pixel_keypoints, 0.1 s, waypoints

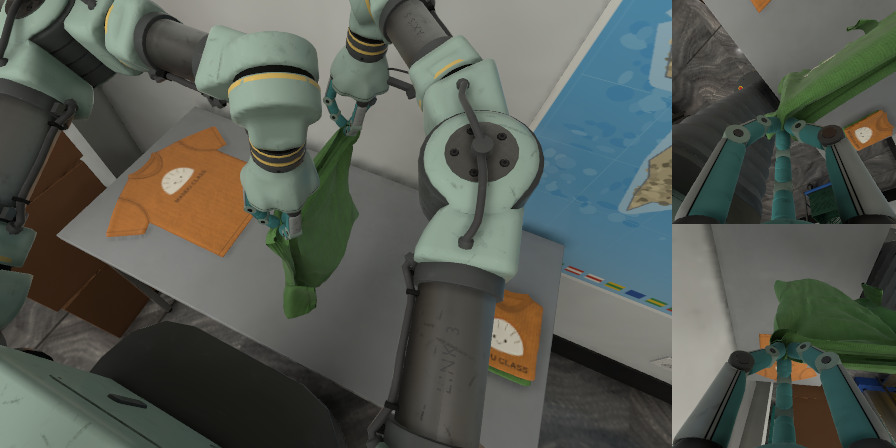R 25 -181 624, -12 46 88, -78 51 -37, 2, tips 0 -6 147, 7 8 148, -10 6 145. L -78 -3 509, -10 50 86, 53 -70 47, 3, tips 0 9 147, 9 -5 146, -7 -6 147. Base. Camera 888, 3 -53 -85

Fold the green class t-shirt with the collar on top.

R509268503506340513486355498t500525483i469478473m526485480 L423416507437475517417508494t500476484i472516476m530519474 B500500500
